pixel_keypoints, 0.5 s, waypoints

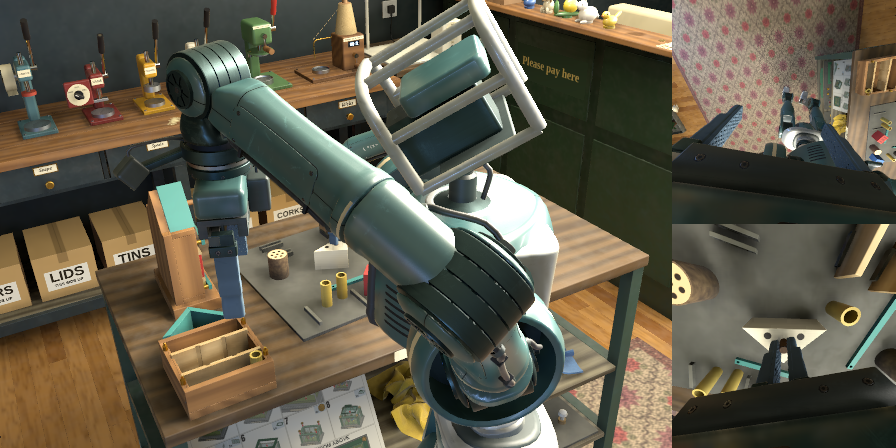R 0 33 1737, 5 88 47, 47 -44 77, 11. L -105 52 756, 5 88 48, -9 -47 88, 110. Base. Camera 935, -5 -88 -48

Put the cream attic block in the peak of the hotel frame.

R494423485495495488499490483 B500500500
